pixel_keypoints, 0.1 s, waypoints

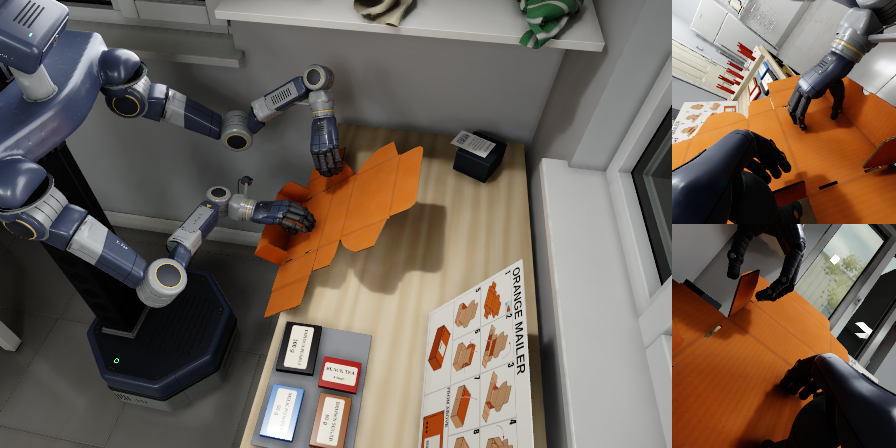R -95 6 1380, 70 56 46, 69 -34 -64, 62, tips 15 8 124, 21 85 125, 4 85 125, -12 86 122, -28 88 109. L -21 -160 1375, 28 66 69, 18 -75 64, 34, tips 15 -23 124, 21 -72 125, 4 -73 125, -12 -73 122, -28 -75 109. Base. Camera 1872, -1 -65 -76

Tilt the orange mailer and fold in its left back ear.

R436468503457513505479497502t504500501i500500500m500502501r500500500l500500500 L479365503494407501491423505t500501500i500501500m500501500r500500500l500500500 B500500500
